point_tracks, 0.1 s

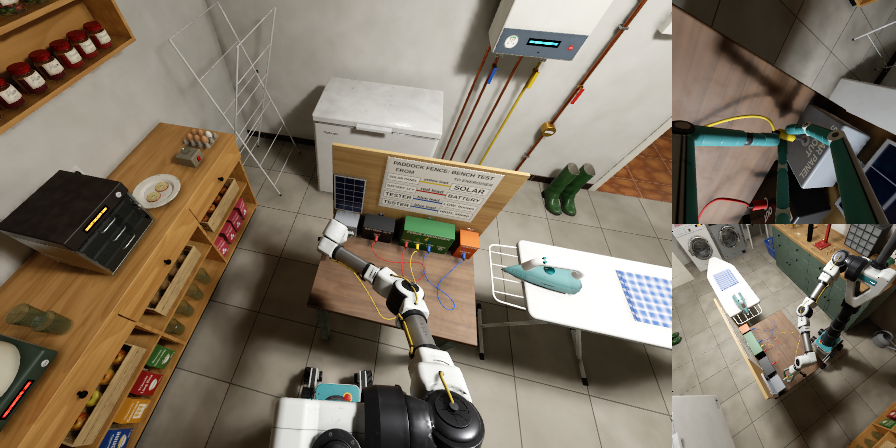R 31 69 1344, 12 15 98, 25 -96 12, 11, tips 0 -13 167, 10 3 200, -12 4 201. Base. Camera 2001, 0 -56 -83
0: (338.8, 234.2, 1.227)
1: (340.6, 239.9, 1.342)
2: (342.1, 233.8, 1.346)
3: (0.000, -0.013, 0.167)
4: (0.010, 0.003, 0.200)
5: (-0.012, 0.004, 0.201)
base: (0.000, 0.000, 0.000)

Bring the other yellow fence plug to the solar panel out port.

0: (339.2, 232.9, 1.229)
1: (340.9, 238.8, 1.345)
2: (342.5, 232.4, 1.349)
4: (-0.013, -0.002, 0.192)
5: (0.012, 0.000, 0.193)
